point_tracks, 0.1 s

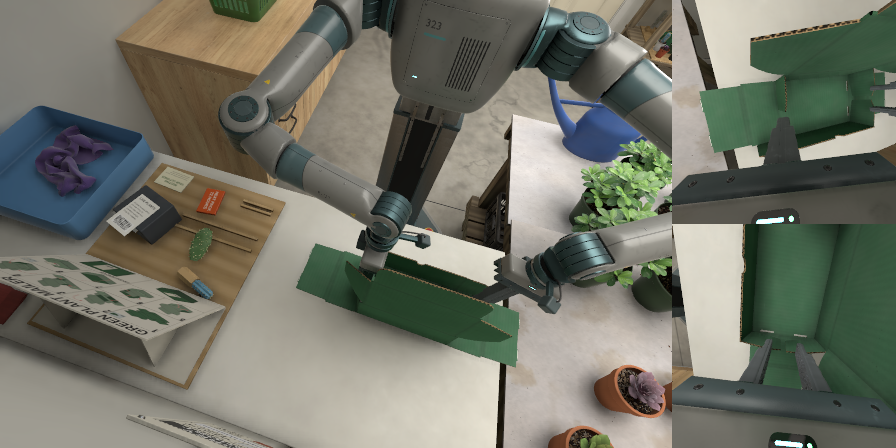R 83 122 855, -7 54 84, -34 78 -52, 44. L 338 183 805, -39 49 78, -88 -45 -15, 0. Base. Camera 875, 5 -53 -85
0: (375.6, 248.8, 0.754)
1: (371.2, 260.6, 0.871)
2: (363.9, 282.2, 0.838)
10: (517.8, 282.1, 0.711)
11: (473.6, 298.2, 0.803)
12: (480.4, 301.7, 0.806)
base: (0.000, 0.000, 0.000)

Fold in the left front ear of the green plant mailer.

0: (374.6, 250.6, 0.760)
1: (370.8, 261.6, 0.879)
2: (363.4, 283.6, 0.845)
10: (520.4, 261.6, 0.727)
11: (483.7, 277.1, 0.831)
12: (491.1, 280.2, 0.831)
